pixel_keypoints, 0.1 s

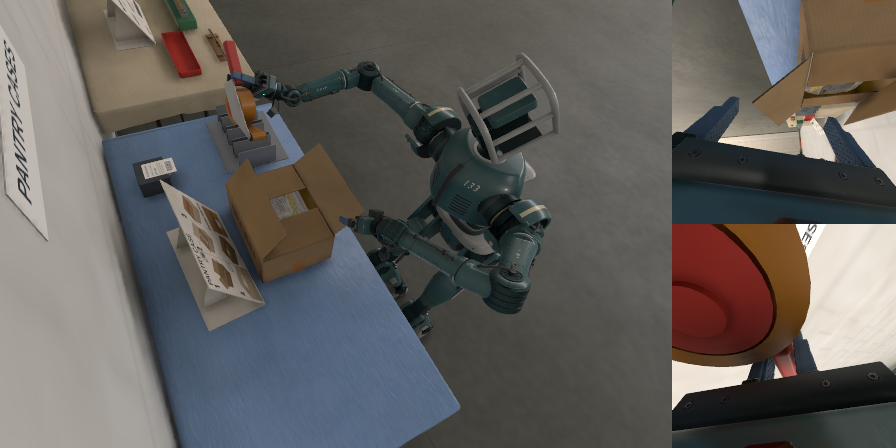R -316 -450 1214, -78 -7 -63, 63 0 -78, 22. L 74 -13 1231, -41 -18 90, -91 -2 -42, 110. Base. Camera 1240, 11 -58 -81

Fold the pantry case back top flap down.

R433292508397278503400277517 L542503500 B500500500
